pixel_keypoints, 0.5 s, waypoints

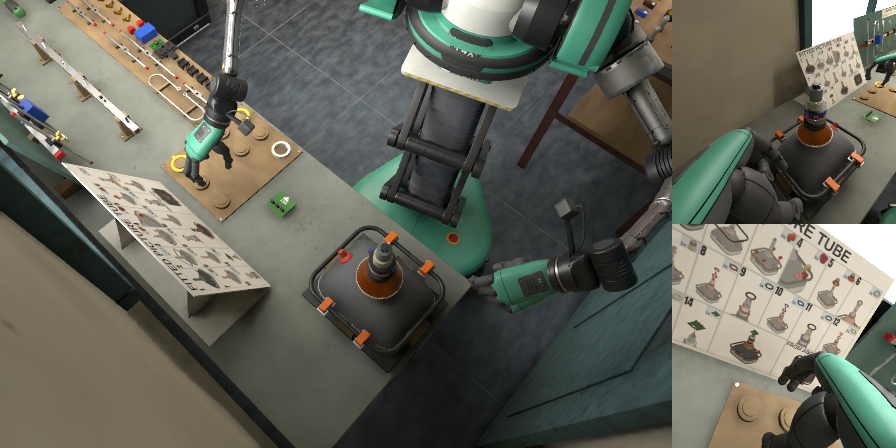R -292 -124 1238, 8 54 84, -82 51 -25, 58, tips 15 10 124, 24 83 125, 6 83 125, -10 40 66, -22 39 59. L 275 91 943, -20 0 98, 89 -41 19, 21, tips 15 -21 125, 15 -72 125, 6 -43 74, -10 -40 66, -21 -39 60. Base. Camera 1152, 0 -44 -90

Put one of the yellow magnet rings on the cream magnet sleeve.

R325349576356387570326410570t500500500i500500500m500500500r500500500l500500499 L685583500657566499640579501t500500500i500500500m500500499r500500500l500500500 B500500500
